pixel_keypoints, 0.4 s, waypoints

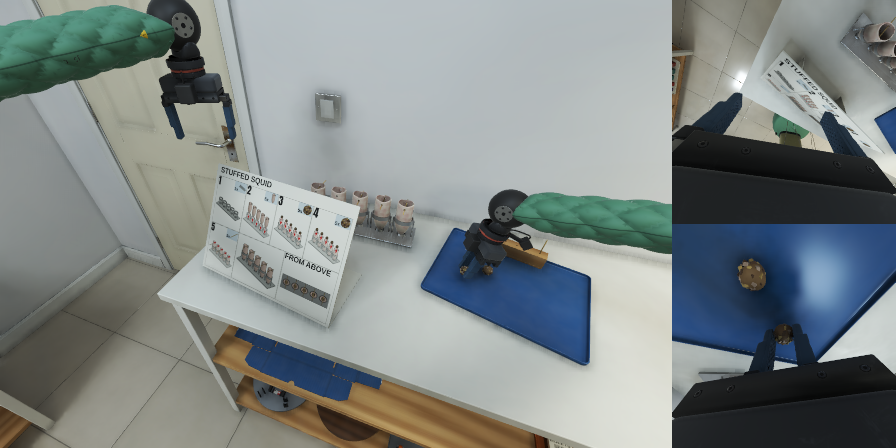R 353 123 800, -21 76 62, 1 63 -78, 25. L -298 -209 676, 0 78 63, 100 0 0, 110. Base. Camera 641, 0 -77 -63

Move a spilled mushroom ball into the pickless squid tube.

R662524511626560497631575505 L354278500
